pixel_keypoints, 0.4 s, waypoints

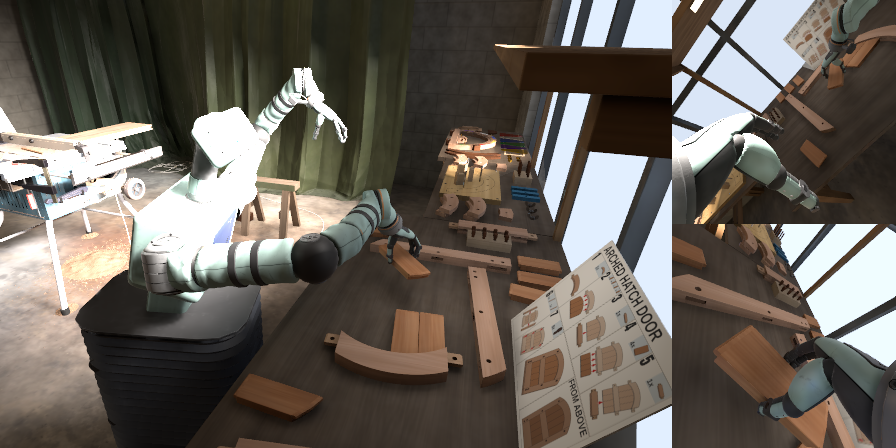R 181 93 1065, -1 90 43, 92 -16 36, 53, tips 12 6 105, 18 72 105, 3 72 105. L -25 -284 1279, -2 90 43, -94 -16 30, 81, tips 13 10 103, 18 -89 104, 3 -90 105. Base. Camera 641, 1 -90 -43

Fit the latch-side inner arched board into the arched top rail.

R568489503554550505573545500t502530494i499479497m500489498 L492316503478369503506374503 B488473482
